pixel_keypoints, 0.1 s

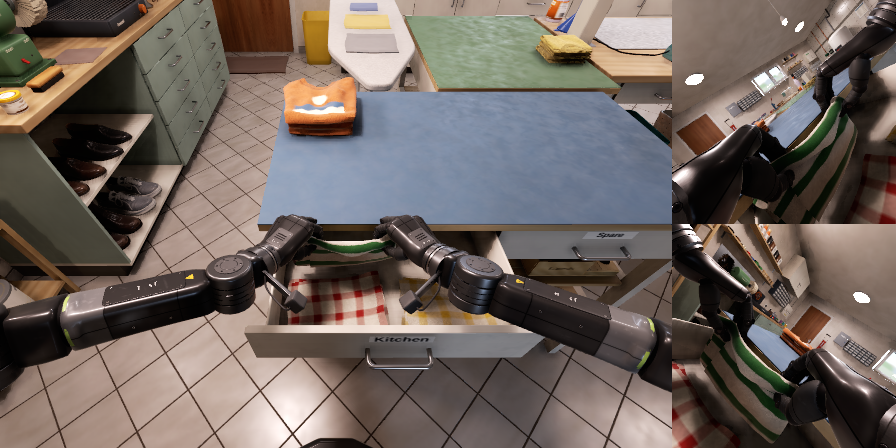R 101 41 680, -29 19 94, -43 -90 5, 3, tips 18 42 122, 21 60 125, 4 59 124, -12 56 122, -27 58 109. L -48 41 681, 30 19 94, -42 91 -5, 5, tips 16 -39 123, 21 -60 125, 4 -58 125, -13 -54 121, -28 -55 109. Base. Head 0 46. Camera 1387, 0 -67 -74

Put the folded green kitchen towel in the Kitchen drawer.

R574519515547537513545526512t499507497i499491497m500500500r500500500l500500500 L452519514475537512478525512t500488495i499510497m500504498r500500501 B500500500
